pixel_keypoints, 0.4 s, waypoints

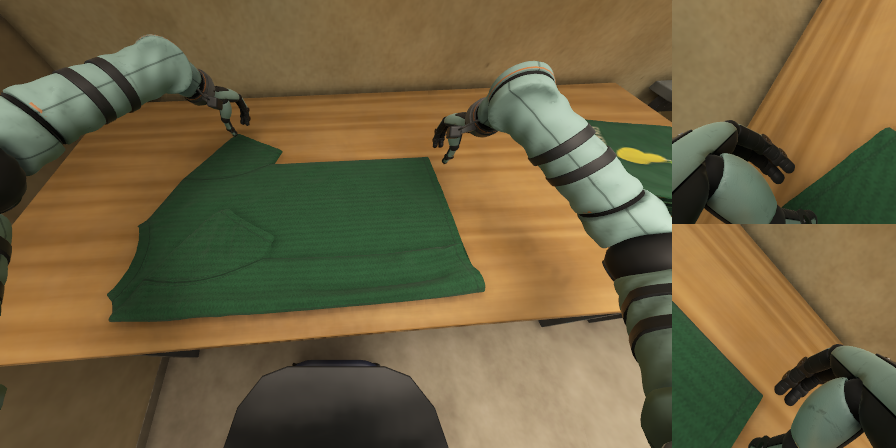R 249 -172 529, 0 53 85, -8 -85 52, 41, tips 12 13 105, 18 66 105, 3 67 106. L -247 -251 576, 0 53 85, -35 80 -50, 36, tips 12 -15 104, 18 -64 105, 3 -64 105. Base. Head 0 42. Camera 426, 0 -53 -85

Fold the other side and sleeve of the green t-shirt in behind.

R608335601592414582585387583t500500500i500500500m500500500 L379298595391375580406355580t500500500i500500500m500500500 B500500500 E500500
